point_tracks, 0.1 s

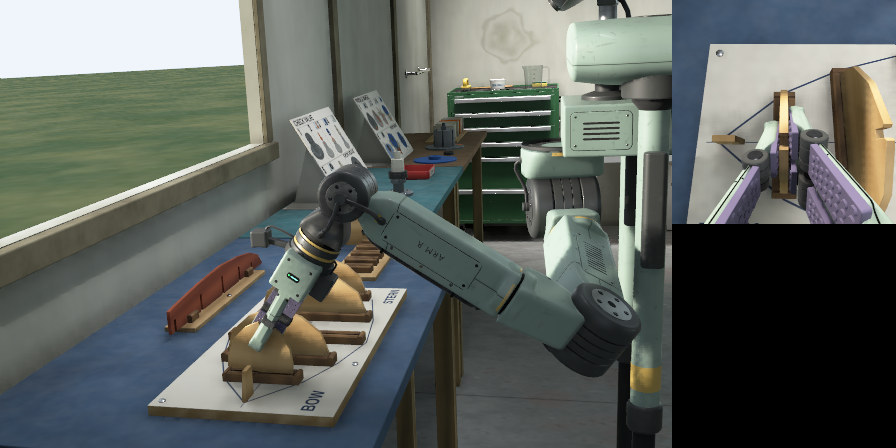R -104 158 1143, -49 81 33, 25 -22 94, 5. Base. Camera 477, -6 -97 -22
0: (301.5, 268.1, 1.104)
1: (257.7, 339.0, 1.131)
2: (263.8, 332.7, 1.155)
base: (0.000, 0.000, 0.000)

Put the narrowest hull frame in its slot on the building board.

0: (302.5, 270.8, 1.104)
1: (260.7, 341.9, 1.134)
2: (265.6, 336.7, 1.152)
